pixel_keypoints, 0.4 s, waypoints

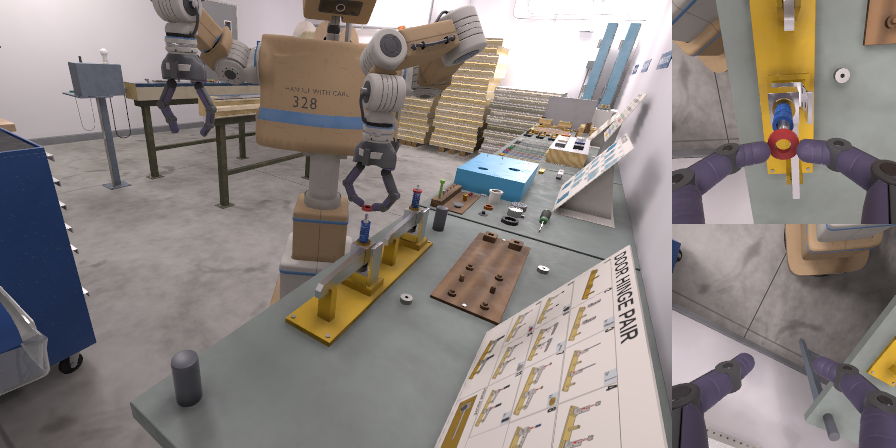R -322 -211 783, -8 90 42, 99 13 -9, 50, tips 0 -33 146, 0 33 147. L 67 -32 764, -9 91 41, 81 30 -49, 19, tips 0 18 129, 0 -18 130. Base. Camera 1311, 8 -90 -42

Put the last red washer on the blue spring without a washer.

R348267500337353500370358500t500499499i500500500 L537408513534492517525486507t500498500i500503499 B500500500
